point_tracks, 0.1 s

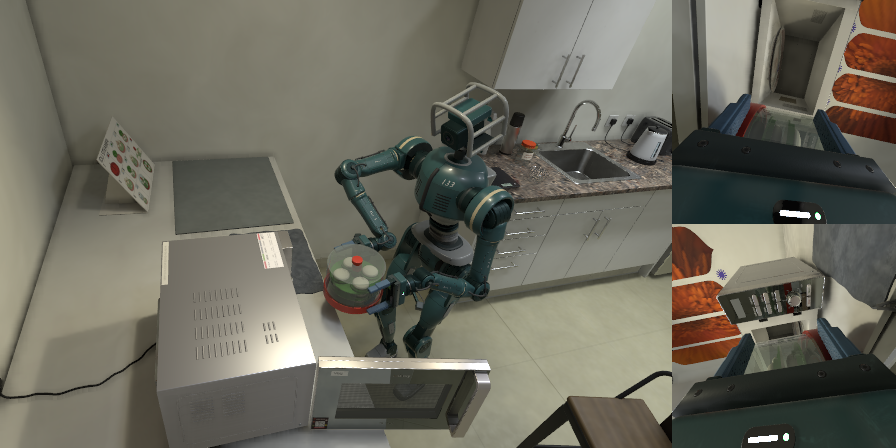R 5 124 1542, -89 28 -36, -5 73 68, 88. L 115 247 1395, -88 30 -38, -1 -80 -60, 89. Base. Camera 2056, 11 -80 -59
0: (365.3, 247.7, 1.586)
1: (337.1, 247.3, 1.505)
2: (335.6, 267.9, 1.579)
10: (401.0, 286.5, 1.440)
11: (371.2, 287.8, 1.362)
12: (369.9, 311.0, 1.427)
base: (0.000, 0.000, 0.000)

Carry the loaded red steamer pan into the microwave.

0: (368.2, 248.1, 1.578)
1: (340.7, 248.4, 1.495)
2: (339.2, 269.6, 1.566)
10: (399.3, 283.5, 1.447)
11: (369.3, 283.5, 1.370)
12: (367.2, 306.2, 1.437)
base: (0.003, 0.004, -0.002)
